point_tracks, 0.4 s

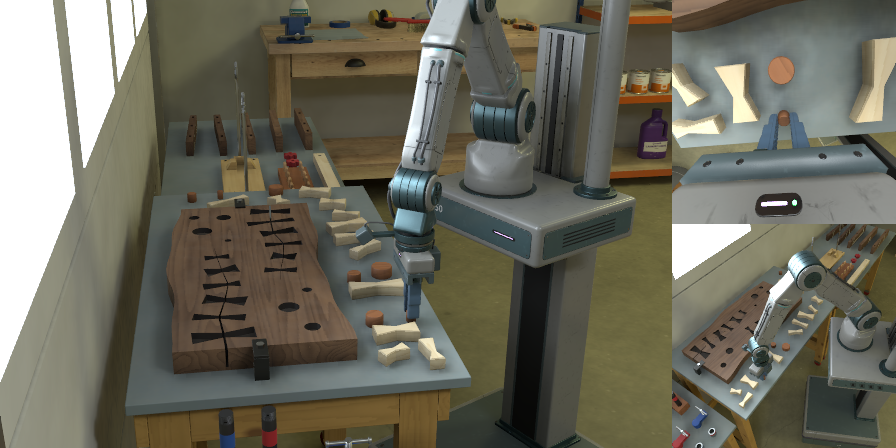R 134 150 1527, 0 93 38, -15 -37 92, 16. Base. Camera 723, 0 -93 -36
0: (412.8, 245.3, 1.482)
1: (413.0, 311.9, 1.510)
2: (408.2, 302.5, 1.543)
base: (0.000, 0.000, 0.000)

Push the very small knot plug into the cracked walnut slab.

0: (387.5, 217.5, 1.476)
1: (387.2, 282.9, 1.512)
2: (384.9, 278.0, 1.530)
